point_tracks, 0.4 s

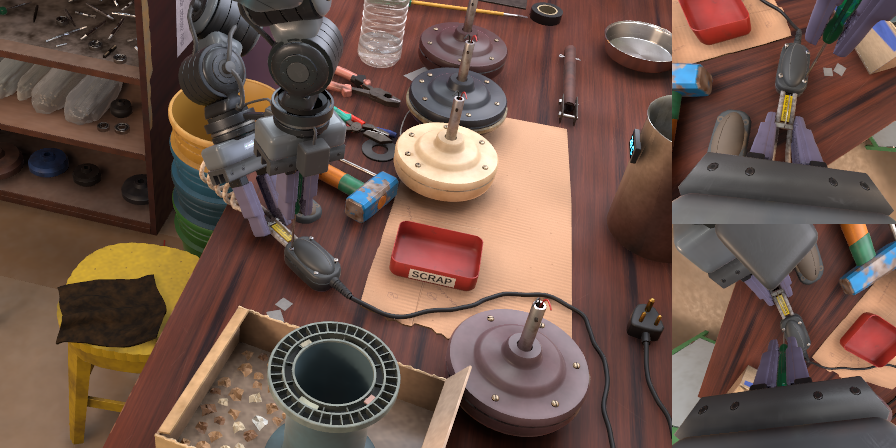R -50 -25 1035, -9 74 66, 89 -24 39, 13. L -88 -2 1137, 35 92 17, -75 39 -54, 25. Camera 782, 9 -74 -66
0: (300.2, 121.8, 0.956)
1: (282.1, 205.6, 1.029)
2: (306.3, 199.5, 1.042)
10: (236.4, 137.5, 1.116)
11: (256.1, 227.8, 1.125)
12: (282.6, 214.9, 1.149)

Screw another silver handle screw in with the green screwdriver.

0: (299.6, 125.6, 0.959)
1: (285.4, 204.8, 1.039)
2: (301.8, 207.2, 1.038)
10: (236.6, 137.7, 1.116)
11: (263.7, 224.4, 1.132)
12: (275.5, 218.7, 1.142)
